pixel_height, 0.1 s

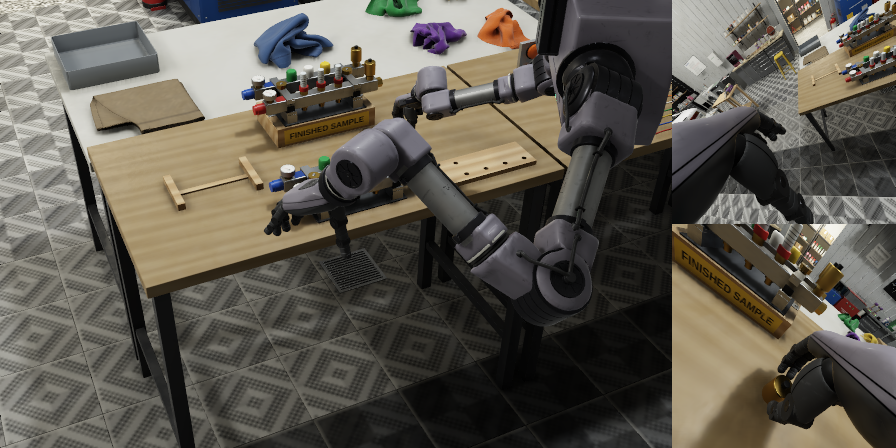R 184 1287 2085, 0 100 0, -41 0 91, 41, tips 15 20 124, 23 75 125, 5 75 125, -11 40 66, -27 38 59. L -35 877 1099, 0 100 0, 76 0 -65, 96, tips 15 12 123, 26 -105 124, 5 -106 125, -16 -106 122, -40 -102 103. Base. Camera 1335, 0 61 79, 100 1 0

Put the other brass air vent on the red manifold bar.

R404131040500500500490t500504499i500496500m500497499r500500499l500500500 L317235458t500500500 B500500500
